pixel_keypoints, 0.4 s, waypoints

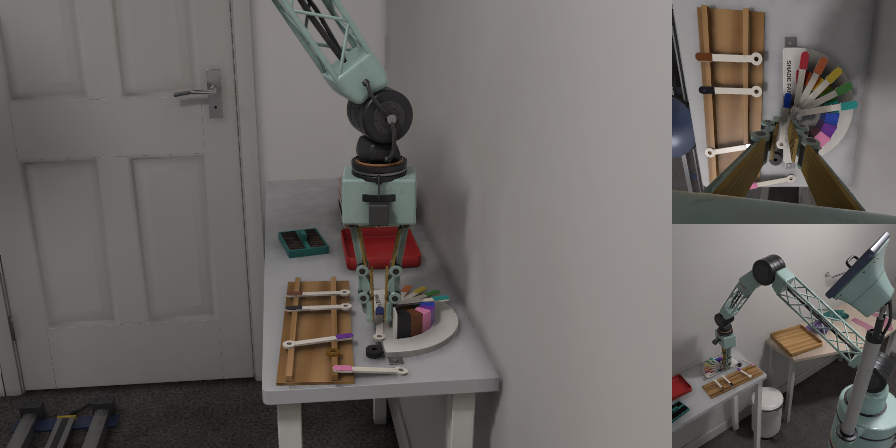R 75 142 1335, 2 94 35, 100 0 -7, 18. Base. Camera 649, -2 -94 -35

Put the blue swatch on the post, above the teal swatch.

R542536504531632504553632504 B500500500
